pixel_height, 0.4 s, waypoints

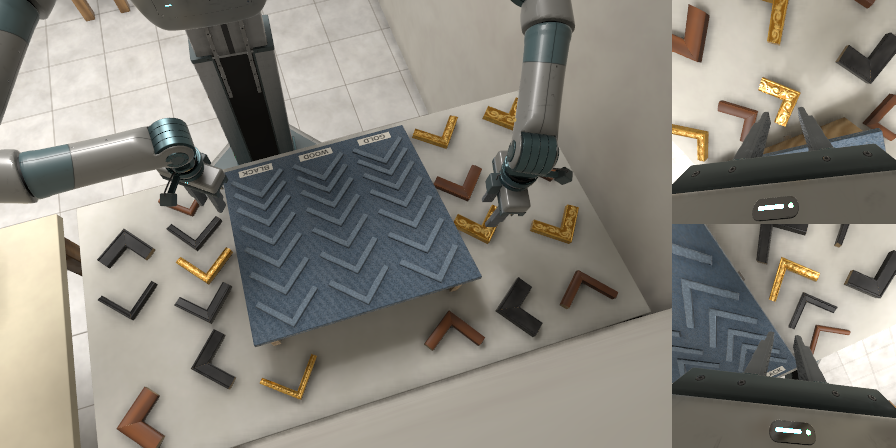R -305 945 429, 0 100 0, -93 0 36, 37. L 340 975 417, 0 100 0, 0 0 -100, 52. Base. Camera 1086, -2 93 37, 100 2 0

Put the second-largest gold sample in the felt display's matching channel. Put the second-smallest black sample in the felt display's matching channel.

R196228067500526500500 L478217075500557500500
